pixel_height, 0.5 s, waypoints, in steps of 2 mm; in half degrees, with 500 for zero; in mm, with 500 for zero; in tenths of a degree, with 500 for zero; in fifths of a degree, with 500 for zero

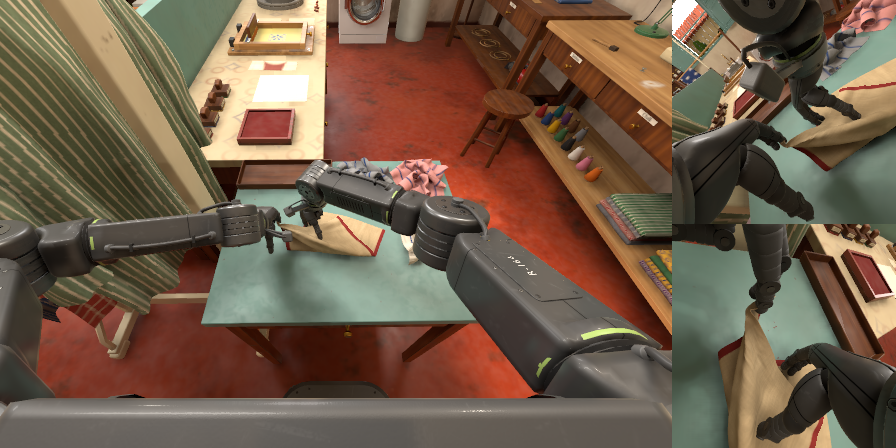R -62 612 416, 20 92 -34, -46 40 79, 68, tips 12 -1 104, 20 80 105, 5 80 106, -9 34 56, -18 33 50. L -156 552 361, 0 100 0, -1 0 -100, 75, tips 12 5 105, 20 -83 106, 5 -83 105, -8 -34 55, -18 -33 50. Base. Head 0 54. Camera 1440, 0 82 58, 100 0 0

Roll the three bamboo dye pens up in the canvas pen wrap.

R318235415500500500500t500500500i500500500m500500500r500500500l501500500 L272233444500500500499t500500500i500500500m500500500l500500500 B500500500 E501500
